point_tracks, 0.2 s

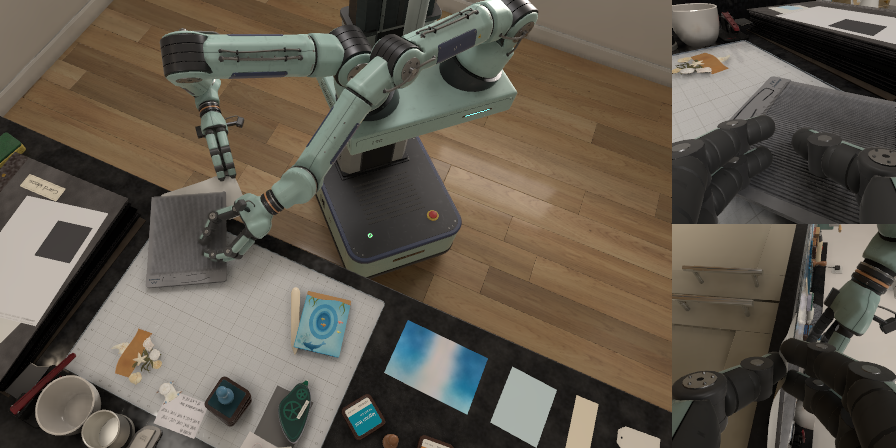R -296 -137 1446, 29 92 -26, 8 -30 -95, 0, tips 0 -8 178, 15 6 178, -15 8 179. L -310 53 1319, -82 55 15, -48 -81 33, 15, tips 0 18 177, 15 -17 178, -15 -21 180. Camera 2149, 3 -45 -89
0: (214.9, 133.1, 1.478)
1: (225.8, 173.4, 1.456)
2: (224.9, 170.5, 1.437)
3: (0.000, -0.008, 0.178)
4: (0.015, 0.006, 0.178)
5: (-0.015, 0.008, 0.179)
10: (247.7, 217.7, 1.301)
11: (205.9, 238.6, 1.324)
12: (211.5, 250.3, 1.313)
13: (0.000, 0.018, 0.177)
14: (0.015, -0.017, 0.178)
15: (-0.015, -0.021, 0.180)

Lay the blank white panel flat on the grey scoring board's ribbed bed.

0: (214.5, 132.0, 1.479)
1: (225.3, 172.3, 1.457)
2: (224.5, 169.4, 1.438)
3: (0.000, 0.008, 0.170)
4: (0.015, -0.005, 0.173)
5: (-0.015, -0.005, 0.173)
10: (247.9, 218.3, 1.304)
11: (206.2, 239.0, 1.329)
12: (212.1, 251.1, 1.317)
14: (0.015, -0.016, 0.178)
15: (-0.015, -0.023, 0.180)
